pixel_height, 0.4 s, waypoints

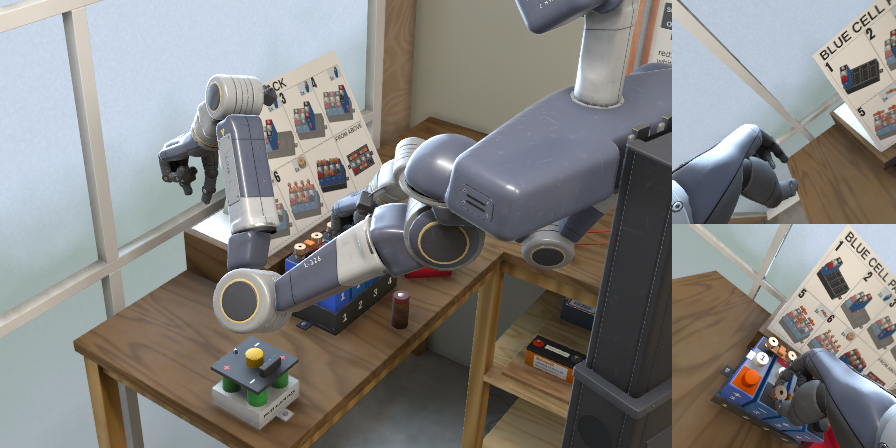R 39 938 1449, 0 100 -1, -80 0 61, 4, tips 10 34 125, 23 61 126, 7 45 70, -10 42 62, -22 41 56. L -223 762 1343, 0 100 0, 78 0 -62, 14, tips 15 -26 125, 15 -67 125, 6 -44 74, -10 -40 66, -22 -39 59. Base. Camera 1085, 1 52 85, 100 -1 0

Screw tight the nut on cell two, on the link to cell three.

R350246147500500500496t510512495i495489496m500500500r500500500l500500499 L196190324500500500501t500500500i500500500m500500500r500500500l500500499 B500500500
